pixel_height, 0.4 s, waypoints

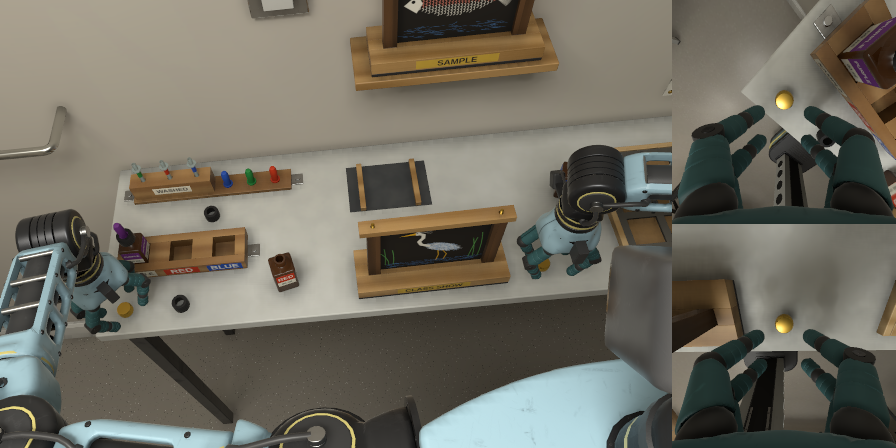R 285 836 417, 0 100 0, 100 0 7, 39, tips 19 -28 131, 19 28 131, -19 28 131, -19 -28 131. L -404 836 360, 0 100 0, 65 0 76, 40, tips 18 28 131, 19 -28 131, -19 -28 131, -19 28 131. Base. Camera 894, -6 86 51, 100 7 0

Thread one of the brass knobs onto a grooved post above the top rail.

R545270019501499500501t500499500i500501500m500501500r500500500 L129314019500500500501t500500500i500499500m500500500r500500500 B500500500
